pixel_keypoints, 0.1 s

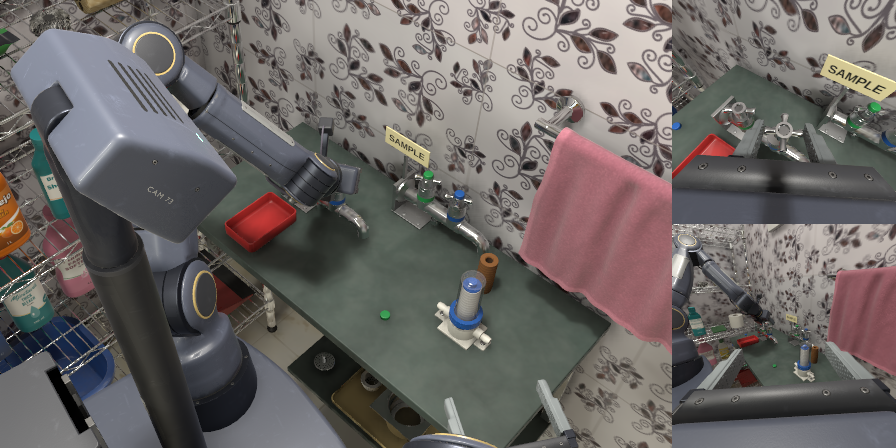R 203 222 910, -18 -69 70, 98 -17 7, 110. L 6 -98 1379, 22 -12 97, 96 21 -19, 53. Base. Camera 1123, 0 -66 -75

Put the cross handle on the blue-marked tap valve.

R694879501 L486424508516424509482414507 B500500500
